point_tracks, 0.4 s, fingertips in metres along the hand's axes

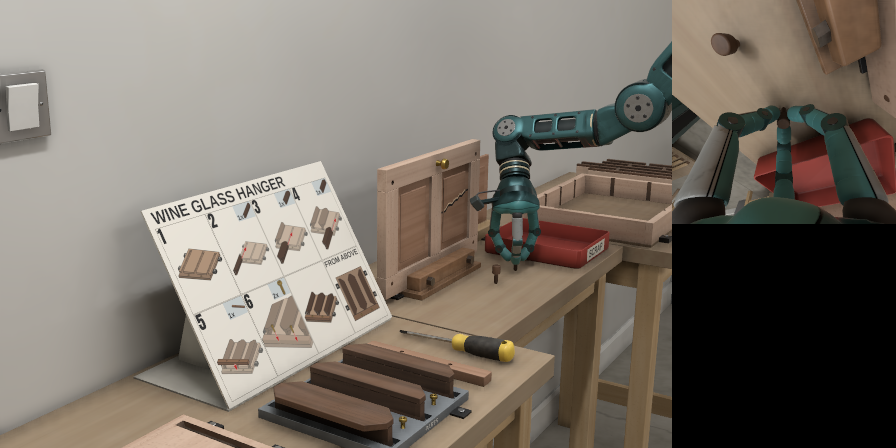R 361 61 1811, 5 96 26, 9 -26 96, 14, tips 0 -15 153, 12 7 153, -14 8 153. Base. Camera 574, -1 -96 -26
0: (514.3, 195.6, 1.780)
1: (514.7, 256.0, 1.795)
2: (513.1, 251.0, 1.827)
3 thumb: (0.000, -0.015, 0.153)
4 index: (0.012, 0.007, 0.153)
5 middle: (-0.014, 0.008, 0.153)
base: (0.000, 0.000, 0.000)

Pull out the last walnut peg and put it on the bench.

0: (514.2, 195.8, 1.780)
1: (515.1, 257.5, 1.787)
2: (512.7, 250.0, 1.836)
3 thumb: (0.000, -0.024, 0.153)
4 index: (0.021, 0.012, 0.153)
5 middle: (-0.021, 0.012, 0.153)
